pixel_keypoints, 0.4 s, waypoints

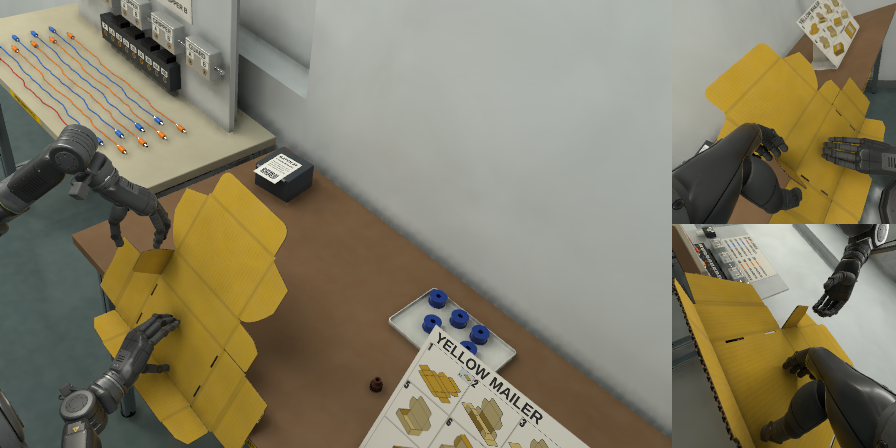R -358 252 1406, 59 2 81, 8 -100 -3, 85, tips 16 -4 124, 21 97 126, 3 97 125, -12 98 122, -28 97 105. L -393 33 1332, -12 82 56, -98 0 -21, 55, tips 15 -12 124, 21 -82 126, 4 -82 126, -12 -83 122, -27 -84 109. Base. Camera 1171, 12 -74 -66

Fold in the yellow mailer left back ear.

R285689503332709502335645503t498506501i500500500m500498501r500500500l501500500 L314438519290507520325527497t500500500i500500500m500500500r500500500l500499500 B500500500
